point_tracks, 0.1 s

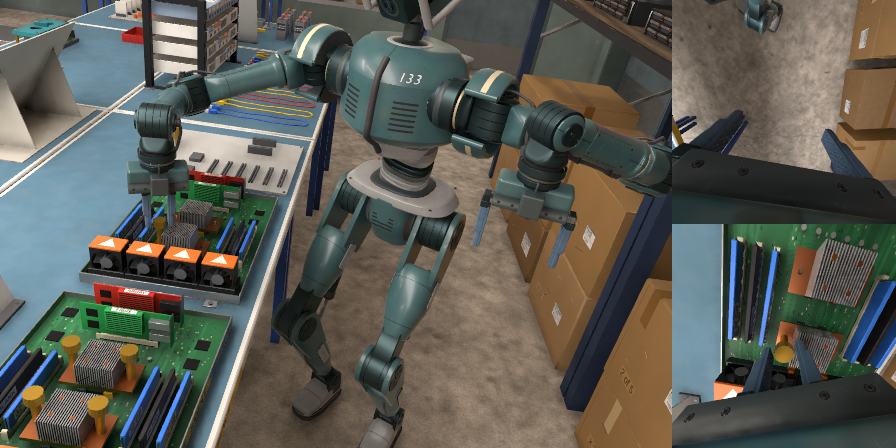R -351 -9 1137, -12 85 51, 93 -8 36, 32. L 288 39 919, -12 85 51, 93 27 -24, 110. Base. Camera 679, 12 -86 -50
0: (156.5, 164.1, 1.077)
1: (145.0, 219.7, 1.128)
2: (171.9, 217.8, 1.146)
10: (536.2, 180.7, 0.858)
11: (555.4, 258.7, 0.904)
12: (474.0, 236.1, 0.934)
base: (0.000, 0.000, 0.000)

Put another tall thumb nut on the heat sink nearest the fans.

0: (156.0, 156.0, 1.071)
1: (144.4, 212.4, 1.122)
2: (171.4, 210.4, 1.141)
10: (536.2, 180.7, 0.859)
11: (555.3, 258.7, 0.904)
12: (473.9, 236.1, 0.935)
